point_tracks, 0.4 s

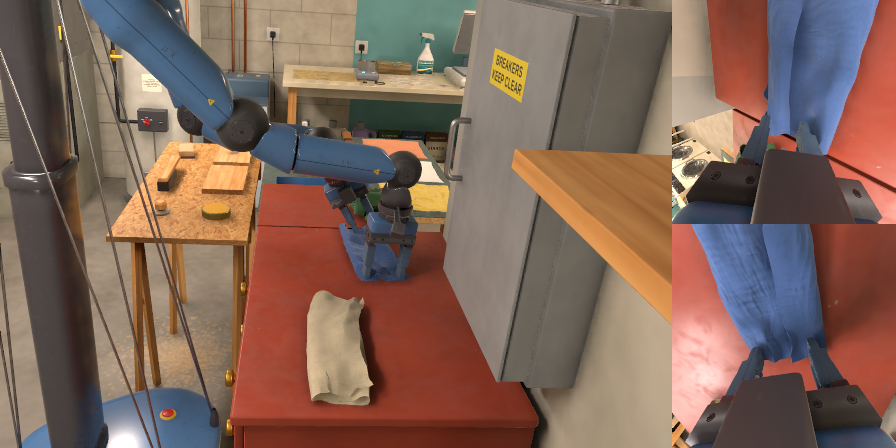R 100 98 1273, -13 91 39, 98 5 21, 63. L 68 -4 1474, 45 81 38, -89 43 15, 39. Base. Camera 1530, 6 -91 -40
0: (392.4, 217.2, 1.226)
1: (363.5, 268.8, 1.265)
2: (401.5, 270.3, 1.282)
10: (340.9, 180.1, 1.428)
11: (351.9, 226.6, 1.478)
12: (373.8, 216.2, 1.469)
base: (0.000, 0.000, 0.000)

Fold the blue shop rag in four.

0: (395.0, 218.9, 1.228)
1: (368.4, 269.6, 1.268)
2: (397.8, 272.2, 1.281)
10: (341.0, 180.3, 1.428)
11: (352.0, 226.8, 1.478)
12: (374.0, 216.4, 1.469)
